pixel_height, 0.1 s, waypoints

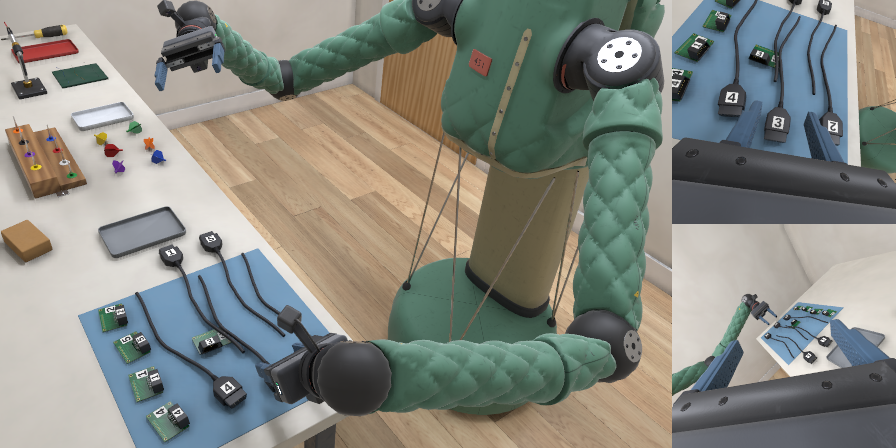R -272 503 1114, 9 15 -98, -94 33 -4, 110. L -55 710 583, -47 62 62, 80 0 60, 54. Camera 769, 2 61 79, 100 -4 0

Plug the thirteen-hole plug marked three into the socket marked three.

R187074266500500500500 L279361052500499501500
